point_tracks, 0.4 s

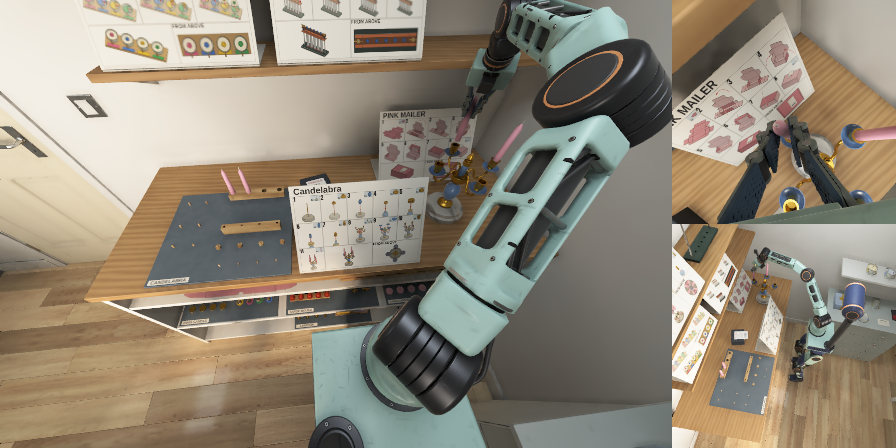R 432 -363 719, 22 20 95, 91 32 -28, 15. Base. Head -7 53. Camera 716, 0 -60 -80
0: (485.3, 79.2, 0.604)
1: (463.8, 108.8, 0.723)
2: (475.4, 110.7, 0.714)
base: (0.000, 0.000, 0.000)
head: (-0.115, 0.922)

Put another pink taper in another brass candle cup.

0: (481.3, 85.9, 0.618)
1: (462.3, 114.3, 0.736)
2: (471.5, 115.7, 0.728)
